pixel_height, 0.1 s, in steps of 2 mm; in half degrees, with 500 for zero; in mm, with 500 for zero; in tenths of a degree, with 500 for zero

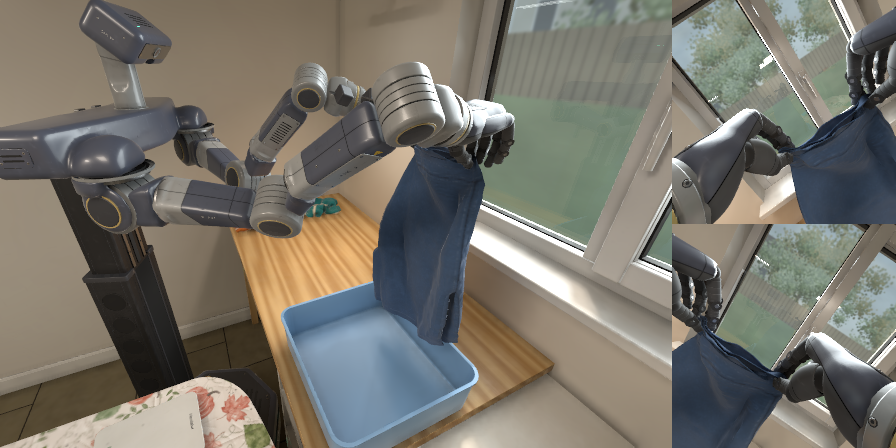R 229 141 512, 41 80 43, 66 -59 46, 0, tips 16 36 124, 22 52 126, 6 50 126, -12 47 122, -28 49 109. L 165 141 654, 60 80 3, -79 59 -19, 0, tips 14 -39 125, 24 -51 126, 7 -52 127, -12 -47 121, -28 -49 109. Base. Camera 1542, 0 46 89, 100 0 0

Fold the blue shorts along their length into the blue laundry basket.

R469167690500500500499t503531486i496480491m499491495r500500500l500501500 L413147690500500500501t505470486i496515493m498512494r500500500l500500500 B500500500
